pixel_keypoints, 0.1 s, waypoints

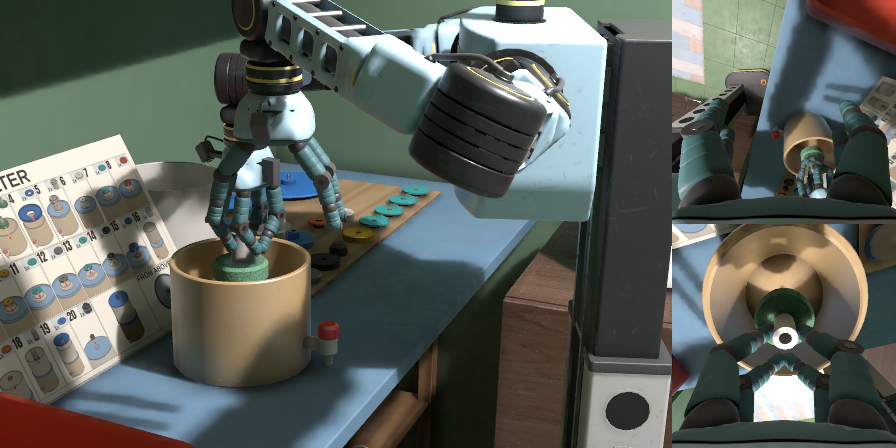R -117 24 1405, 0 95 32, 64 -24 73, 17, tips 18 -15 131, 19 18 131, -19 5 130, -19 -5 130. L -65 -14 1142, 0 95 32, -99 -5 12, 112, tips 18 66 131, 19 -66 131, -19 -66 131, -19 66 131. Base. Camera 640, 1 -95 -31

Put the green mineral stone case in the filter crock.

R413468517408596520419589512t500515494i500477490m500481489r500519489 L438318500381475500499483499i500500500m500500500r500500500 B500500500
